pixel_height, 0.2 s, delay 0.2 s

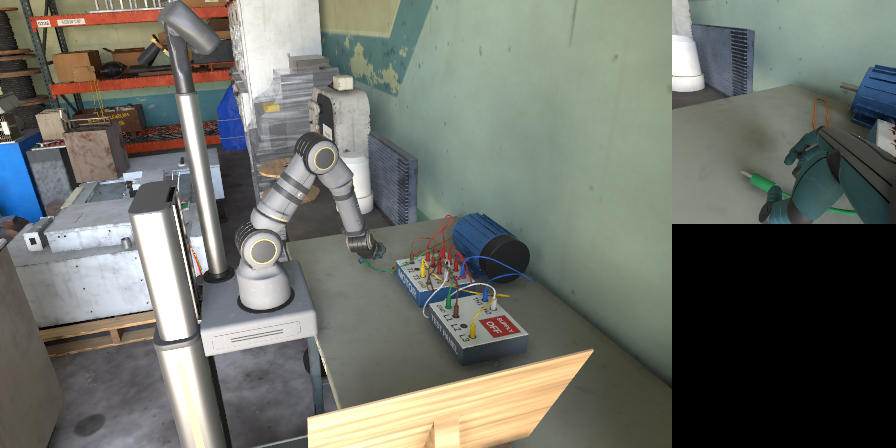R 68 735 1346, -28 82 50, 87 0 50, 18, tips 14 18 91, 14 60 91, 5 37 62. Base. Camera 764, -2 41 91, 100 6 0

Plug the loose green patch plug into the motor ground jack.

R368264004500503500501t500499500i500500500m500500500 B500500500
